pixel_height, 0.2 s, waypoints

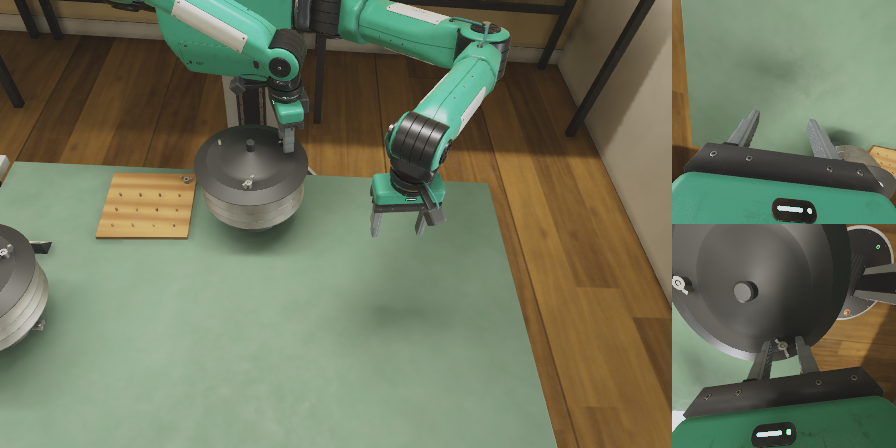R -50 747 807, 1 100 1, -29 0 96, 34. L 163 703 547, 1 100 0, -99 1 -11, 70. Camera 945, 6 79 62, 100 -8 0

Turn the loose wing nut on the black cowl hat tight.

R285139199500497500500 L396227243
